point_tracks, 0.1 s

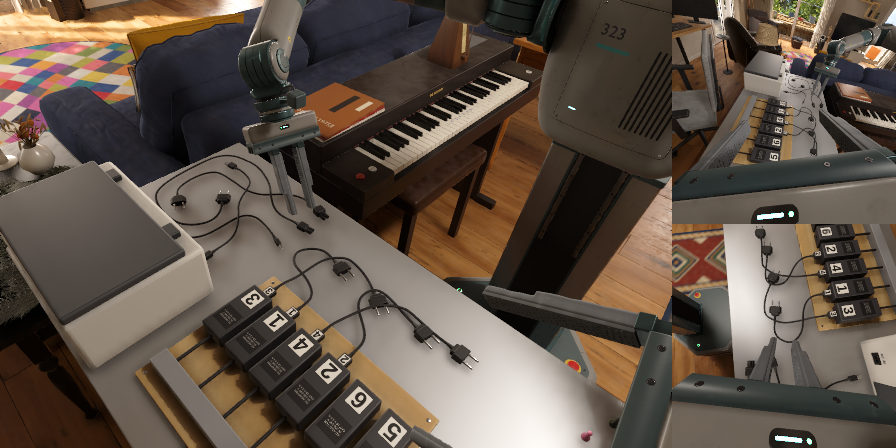R -67 -37 825, 22 92 33, -87 34 -35, 28. L 113 122 367, -63 -11 77, 54 -77 34, 128. Camera 647, 4 -72 -69
0: (283.8, 142.7, 0.785)
1: (311.1, 199.7, 0.833)
2: (288.7, 207.7, 0.816)
10: (628.2, 432.6, 0.275)
11: (501.5, 294.5, 0.393)
12: (425.7, 446.9, 0.342)

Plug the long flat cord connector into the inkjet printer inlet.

0: (270.3, 144.6, 0.825)
1: (304.2, 194.2, 0.877)
2: (286.7, 205.3, 0.851)
10: (627.7, 433.0, 0.276)
11: (501.2, 294.9, 0.393)
12: (425.4, 447.2, 0.342)
